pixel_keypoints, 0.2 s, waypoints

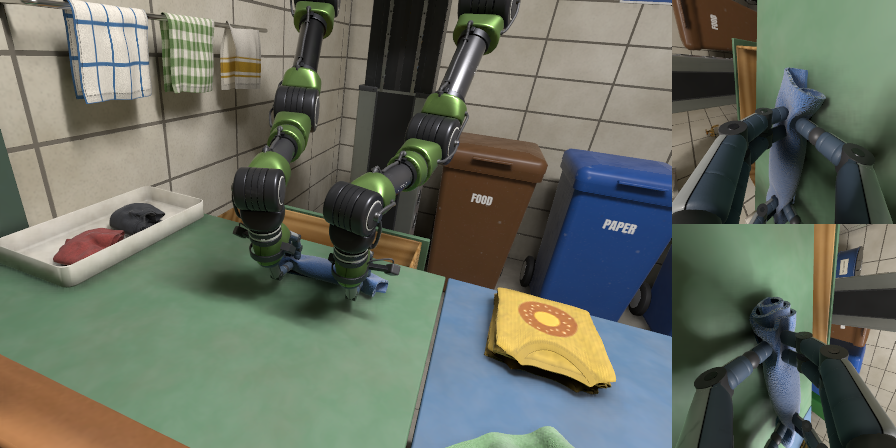R -98 70 832, 22 28 93, 29 -93 21, 8, tips 0 -22 145, 12 4 147, -12 3 146. L 52 104 793, 20 28 94, -27 94 -22, 7, tips 0 22 144, 12 -3 146, -12 -2 147. Base. Camera 1273, 8 -90 -43

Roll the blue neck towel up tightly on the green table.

R435521499452558493455545494t500510497i500490495m500493497 L516550502522584495524571496t500492498i500508496m500508496
